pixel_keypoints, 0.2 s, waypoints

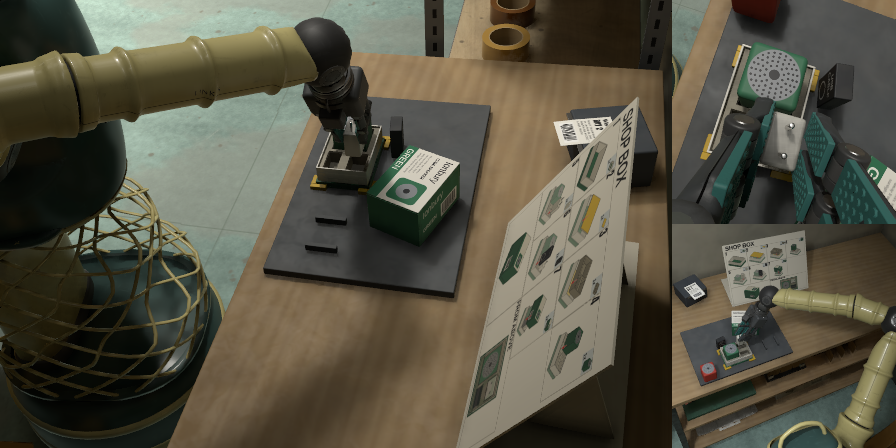R 24 -155 1275, 20 29 94, 97 10 -24, 25. Camera 928, -10 -70 -71

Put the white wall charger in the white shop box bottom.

R499300501502349500527351502
